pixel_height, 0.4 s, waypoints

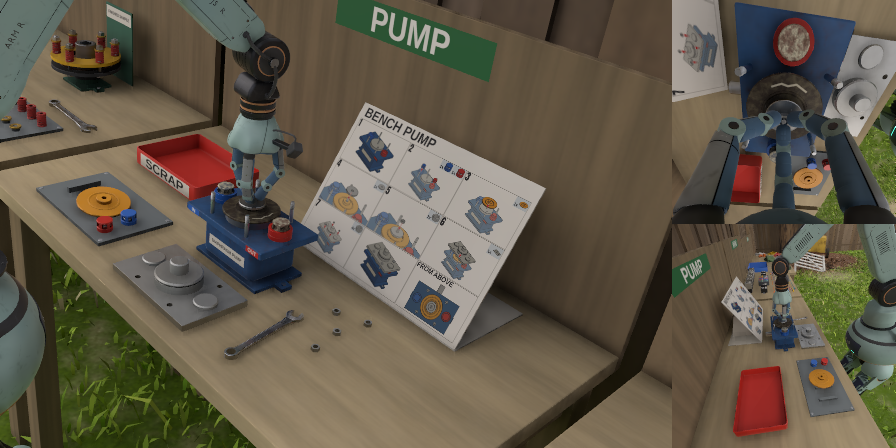R -75 613 1215, 1 100 0, -94 1 -34, 7, tips 0 -12 146, 10 7 146, -9 4 145. Base. Camera 758, 6 48 88, 99 -12 0

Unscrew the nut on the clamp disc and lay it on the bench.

R252189151500576501504t500498500i502501500m498501500 B500500500
